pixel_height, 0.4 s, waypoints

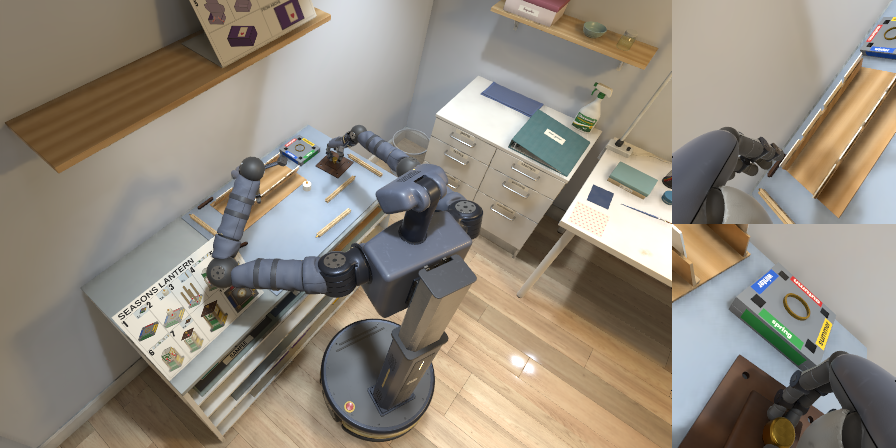R 51 1369 1417, 1 100 0, -81 1 59, 19, tips 15 29 124, 24 62 125, 6 64 125, -10 41 57, -22 41 52. L -241 1096 981, 0 100 0, 46 0 -89, 96, tips 15 12 123, 21 -106 124, 4 -106 125, -13 -107 122, -28 -104 102. Base. Camera 1415, 3 79 61, 100 -4 0

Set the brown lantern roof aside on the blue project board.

R334154074500500500485t501510497i499493498m500496498r499501499l500500500 L251187319
